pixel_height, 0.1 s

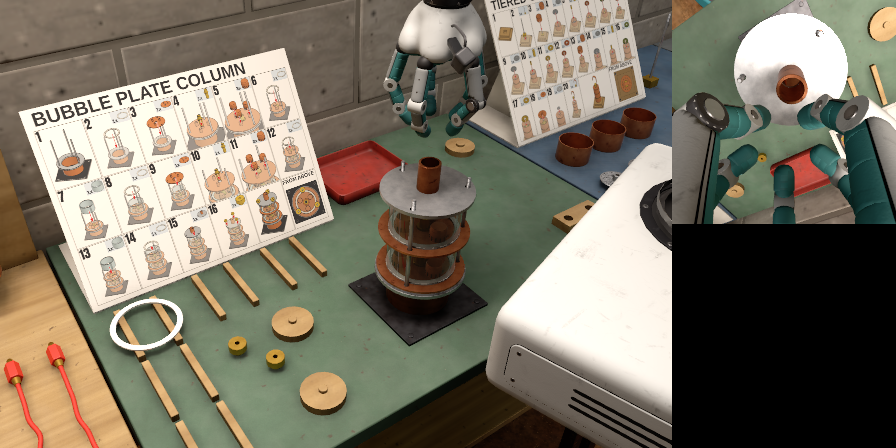R 128 392 758, 0 100 1, -65 -1 76, 44, tips 0 -30 146, 29 -9 147, 18 25 147, -18 24 147, -29 -9 146. Base. Camera 679, 0 60 80, 100 0 0

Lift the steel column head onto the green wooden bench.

R434119295499512500499t500500500i500500500m500499500r500499500l501500500
